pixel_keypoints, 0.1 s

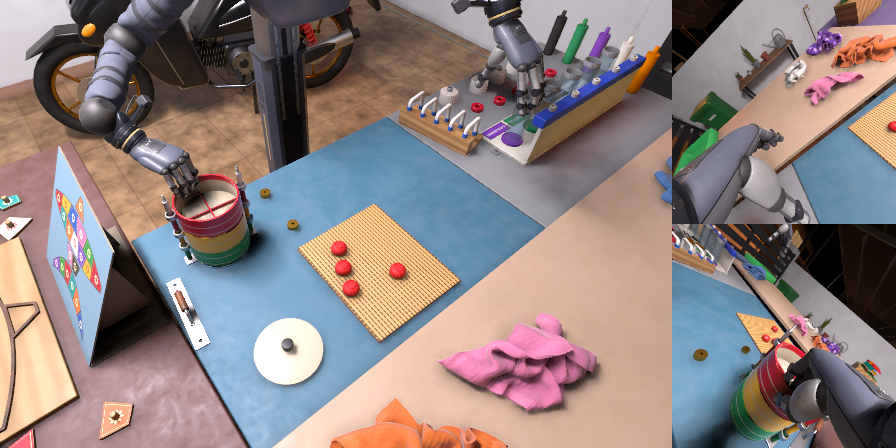R -328 -84 935, 26 71 65, 91 5 -42, 0, tips 16 40 123, 21 54 125, 3 47 124, -12 46 121, -28 51 109. L 337 -261 847, -1 65 76, -56 -63 53, 96, tips 15 12 123, 21 -106 124, 4 -106 125, -13 -107 122, -28 -104 102. Base. Camera 818, 1 -65 -76

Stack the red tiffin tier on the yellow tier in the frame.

R326377503350444504359444500t494534480i498475486m502490494r500497498l499498499 L683221500 B500500500
